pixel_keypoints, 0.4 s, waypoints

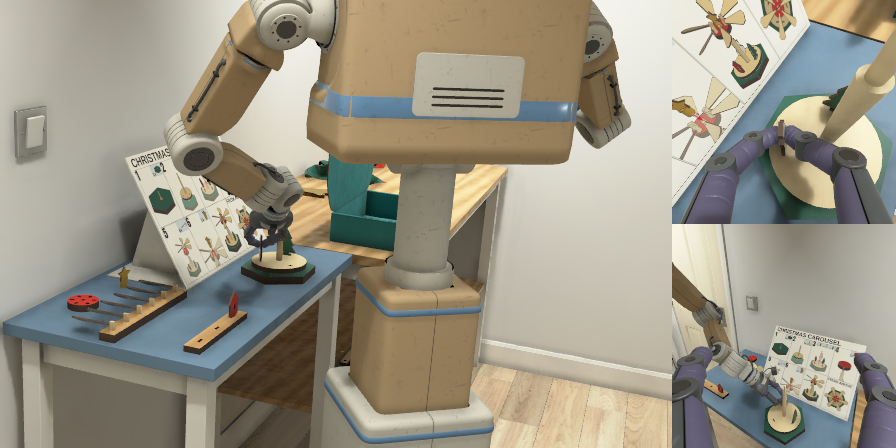R 160 -317 1993, -98 5 -18, -19 -25 95, 126, tips 0 -74 146, 0 74 147. L -165 42 2038, -24 49 84, 97 5 25, 0, tips 0 6 145, 0 -8 146. Base. Camera 1467, 7 -96 -27

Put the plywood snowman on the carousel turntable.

R624280500 L437488500430528500421527499t500477486i500536475 B500500500
